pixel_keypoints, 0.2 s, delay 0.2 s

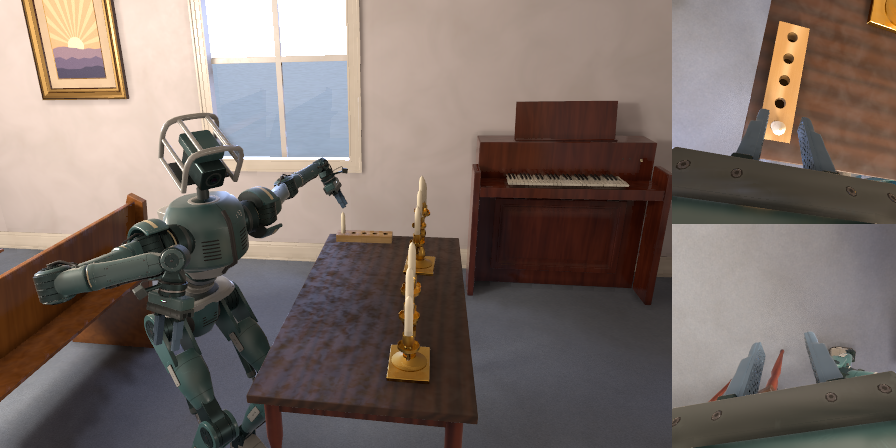R -412 289 1287, -13 99 8, -87 -15 46, 47. L 37 -93 2458, 51 83 20, -19 34 -92, 35. Base. Camera 930, -3 -94 -34

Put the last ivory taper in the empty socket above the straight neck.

R336603500 L494452507506487508508481508 B500500500
